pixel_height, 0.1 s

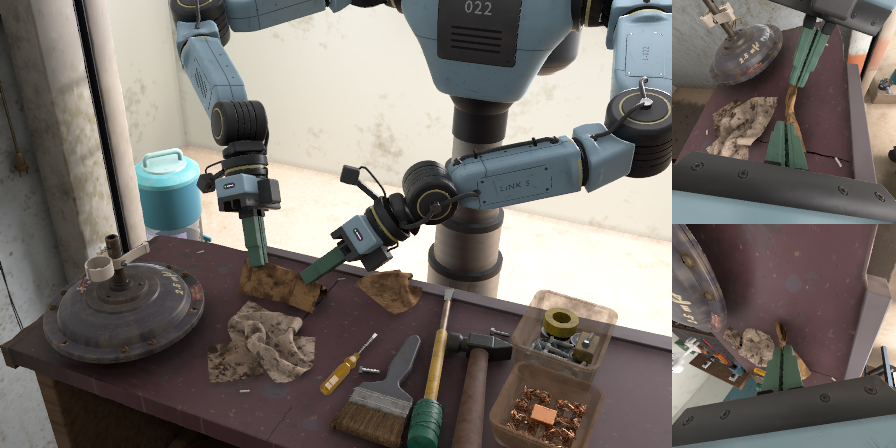R -120 589 873, 15 80 -58, 37 50 78, 2. L -38 588 829, -78 62 -5, 33 48 81, 2. Camera 635, 0 52 86, 100 1 0

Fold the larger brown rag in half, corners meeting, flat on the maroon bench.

R266253041500497500498 L320267042500497500498
